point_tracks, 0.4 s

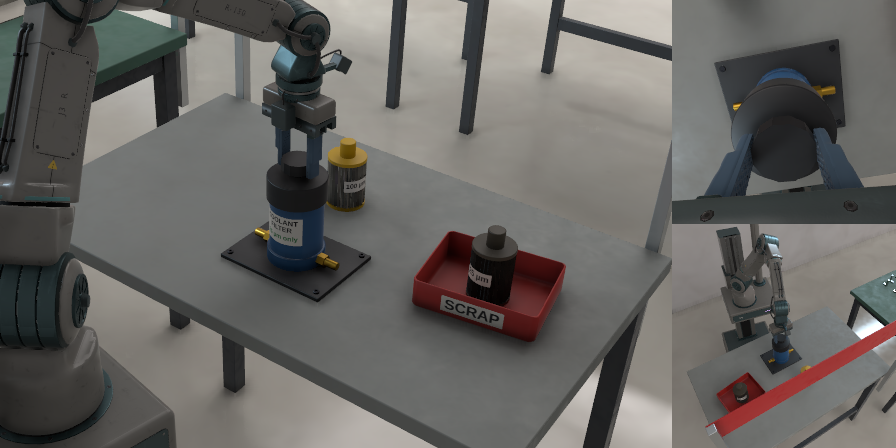R -59 -95 1562, -3 84 55, 76 38 -53, 50. Camera 959, 4 -84 -55
0: (298.0, 92.1, 1.497)
1: (280.9, 154.4, 1.581)
2: (314.0, 169.9, 1.544)

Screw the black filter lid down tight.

0: (298.0, 92.1, 1.497)
1: (283.4, 155.3, 1.579)
2: (311.4, 168.8, 1.546)
